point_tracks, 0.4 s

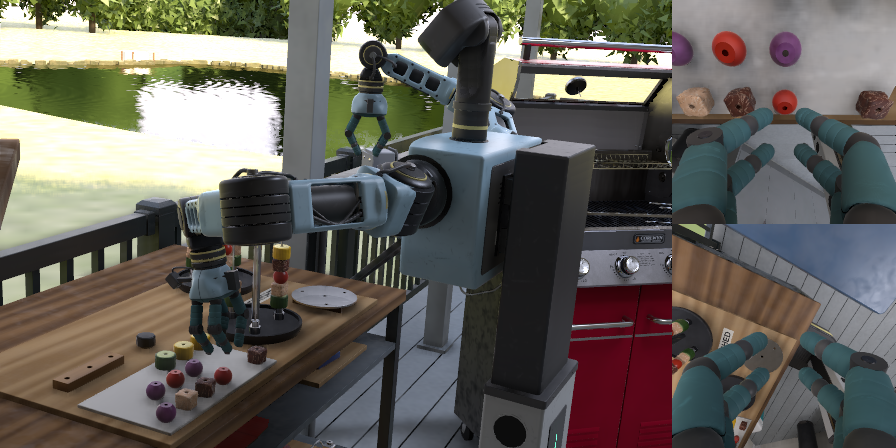R 73 -177 2008, -6 97 23, 100 6 -1, 27, tips 19 -22 131, 19 22 131, -19 22 131, -19 -22 131. L -191 201 1434, 15 98 14, 43 -19 88, 18, tips 19 17 131, 19 -17 131, -19 -17 131, -19 18 131. Base. Camera 639, 6 -97 -24
0: (369.0, 97.3, 1.980)
1: (355.9, 147.7, 2.008)
2: (375.7, 148.8, 2.008)
3: (0.019, -0.022, 0.131)
4: (0.019, 0.022, 0.131)
5: (-0.019, 0.022, 0.131)
6: (-0.019, -0.022, 0.131)
10: (210.4, 272.6, 1.418)
11: (228.4, 337.9, 1.451)
12: (216.0, 345.0, 1.417)
13: (0.019, 0.017, 0.131)
14: (0.019, -0.017, 0.131)
15: (-0.019, -0.017, 0.131)
16: (-0.019, 0.018, 0.131)
base: (0.000, 0.000, 0.000)

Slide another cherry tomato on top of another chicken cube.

0: (369.2, 97.3, 1.979)
1: (355.9, 147.6, 2.007)
2: (375.8, 148.7, 2.007)
10: (210.3, 286.3, 1.424)
11: (228.2, 351.0, 1.457)
12: (215.9, 358.4, 1.423)
16: (-0.019, 0.017, 0.131)
